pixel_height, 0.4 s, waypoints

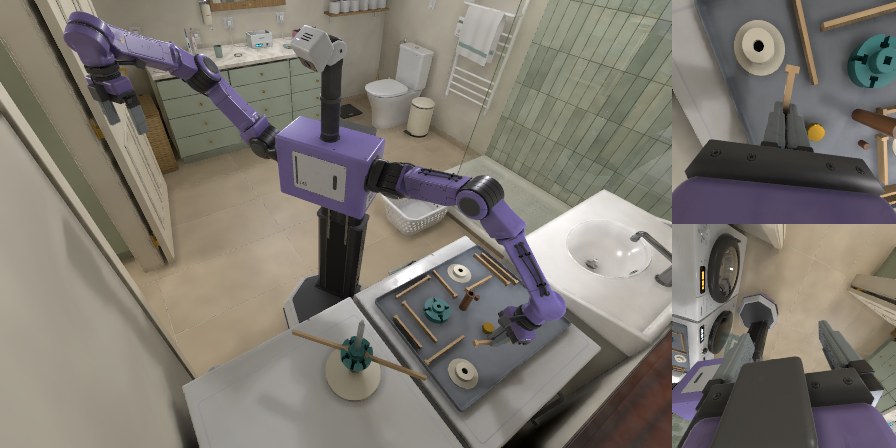R -537 442 805, 0 100 0, -90 0 43, 94. L 516 928 455, -31 95 -3, -10 0 100, 7. Base. Camera 1022, 3 70 71, 100 -4 0

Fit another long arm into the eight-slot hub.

R127123581500500500500 L494340094500500500493 B500500470
